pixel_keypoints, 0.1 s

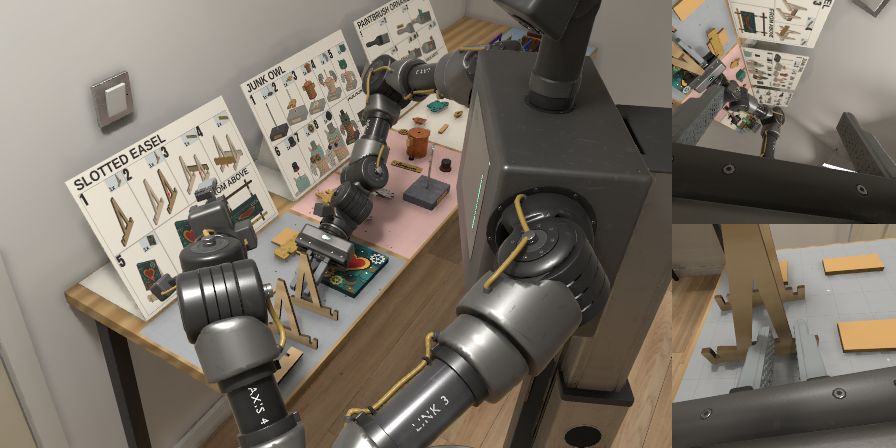R -67 123 1319, -47 79 -40, -88 -38 28, 20. L -160 -2 965, -11 -29 95, -31 -90 -31, 110. Base. Camera 1791, 3 -79 -61

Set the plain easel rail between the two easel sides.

R494519500 L397516550390436560431549537 B500500500
